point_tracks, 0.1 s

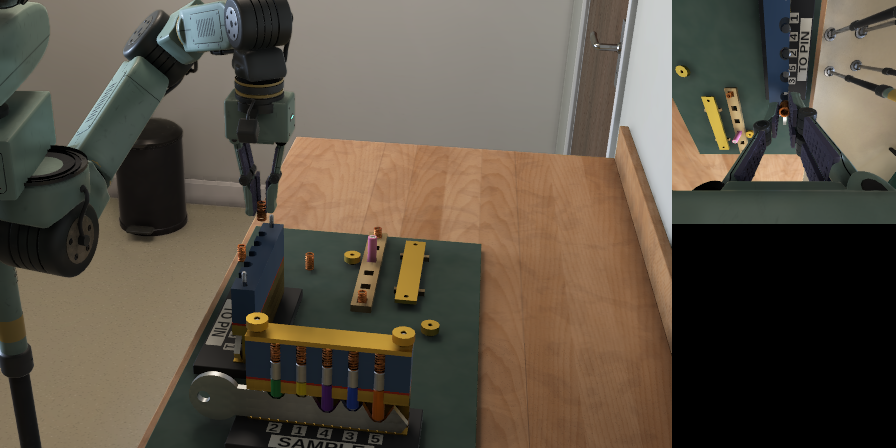R -101 -35 1332, -1 89 45, -99 -8 12, 11. Base. Camera 744, 2 -90 -44
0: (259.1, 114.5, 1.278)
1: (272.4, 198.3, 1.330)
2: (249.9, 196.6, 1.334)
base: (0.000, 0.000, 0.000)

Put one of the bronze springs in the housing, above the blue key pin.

0: (258.1, 123.5, 1.283)
1: (269.6, 206.9, 1.334)
2: (249.7, 205.3, 1.337)
